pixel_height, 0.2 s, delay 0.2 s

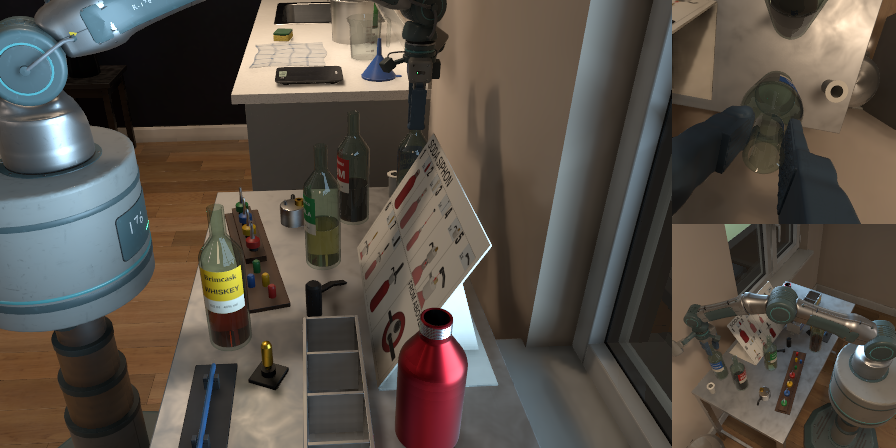R 171 474 1286, -1 100 -1, 5 1 100, 27. Base. Camera 707, -1 50 87, 100 1 0

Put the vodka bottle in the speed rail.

R413088309500488499490 B500500500
